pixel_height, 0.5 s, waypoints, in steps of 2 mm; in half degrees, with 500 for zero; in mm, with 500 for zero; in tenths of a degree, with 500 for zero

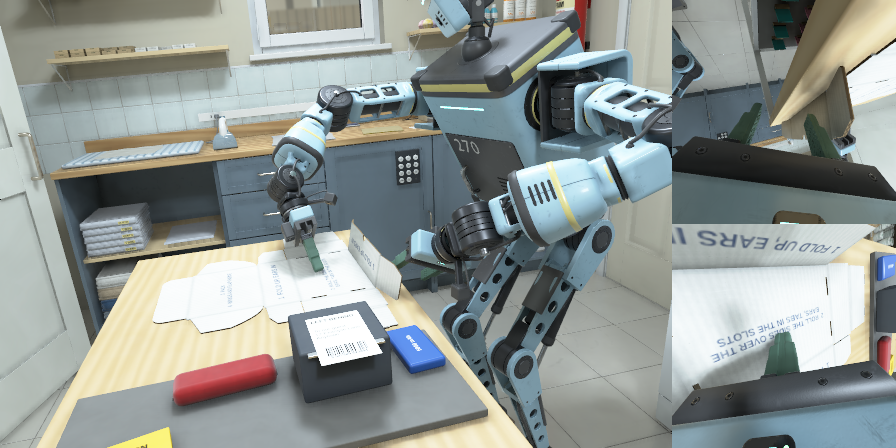R -76 403 964, 30 77 -56, 18 -62 -76, 0. L 114 391 875, -45 60 66, -88 -42 -21, 60. Base. Camera 1220, -3 31 95, 100 9 0

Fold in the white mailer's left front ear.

R318268405501500499501 L419268420509500462500 B500500500
